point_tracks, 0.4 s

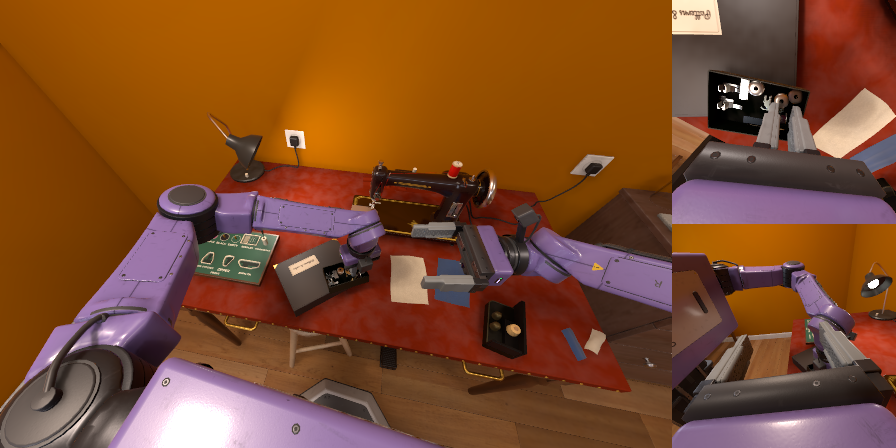R 155 54 424, -100 1 8, 4 -78 63, 94. L 61 129 692, 0 58 82, 95 -27 19, 17. Base. Camera 695, 0 -63 -78
0: (494.7, 253.7, 0.414)
1: (429.6, 284.0, 0.388)
2: (417.5, 228.1, 0.459)
10: (359.5, 247.3, 0.594)
11: (362.1, 266.0, 0.696)
12: (350.1, 269.9, 0.689)
base: (0.000, 0.000, 0.000)

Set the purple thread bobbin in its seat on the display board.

0: (494.6, 253.6, 0.414)
1: (429.5, 284.0, 0.388)
2: (417.4, 228.0, 0.459)
10: (359.4, 247.9, 0.598)
11: (362.0, 266.4, 0.699)
12: (350.0, 270.3, 0.692)
